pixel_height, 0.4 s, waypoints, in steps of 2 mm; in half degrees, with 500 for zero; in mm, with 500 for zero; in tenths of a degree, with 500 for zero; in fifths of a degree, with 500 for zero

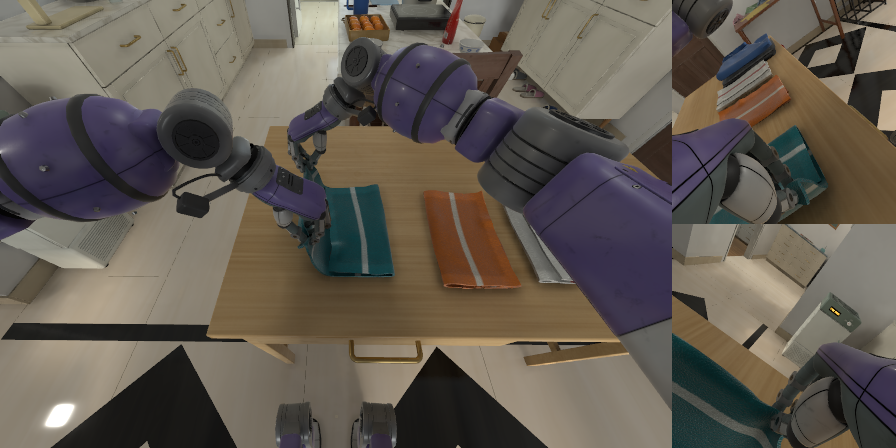R -62 354 418, -6 100 0, -100 -6 -2, 0, tips 18 45 122, 22 60 127, 3 53 125, -13 49 121. L -57 349 223, -6 100 -1, -100 -6 -3, 0, tips 19 -46 121, 21 -60 126, 5 -58 125, -13 -52 122. Base. Head 0 54. Camera 1214, 0 81 58, 100 0 0

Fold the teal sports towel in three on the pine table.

R322162433500498509500t503535478i497470486m501490494r500500500 L325233437501498509500t503468480i498529486m500514493r500500500
